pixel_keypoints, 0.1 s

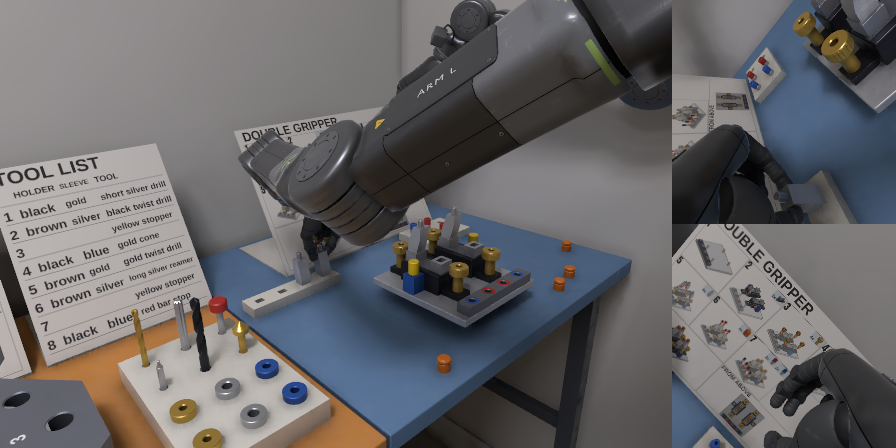R 163 -200 991, 5 93 36, -80 -18 57, 20, tips 15 29 124, 24 64 126, 6 65 125, -10 41 66, -21 39 59. L -27 51 895, -7 88 48, -77 26 -58, 6, tips 15 -30 124, 16 -60 125, 6 -44 67, -10 -40 59, -21 -40 54. Base. Camera 425, -4 -93 -36

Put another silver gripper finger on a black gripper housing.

R579260500588353498569351502t500500500m500499500r500500499l500500500 L488437492480529495488525491t502480493i503517493m500500497r500499498l500499499 B500500500
